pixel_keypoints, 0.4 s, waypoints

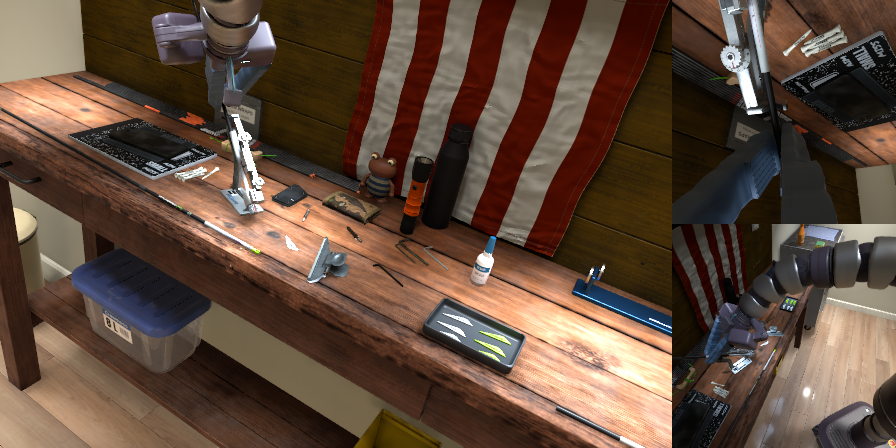R -208 -223 956, -26 27 93, -92 23 -33, 5. Camera 1377, 16 -85 -50

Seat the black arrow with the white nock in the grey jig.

R388262499389315498378318500
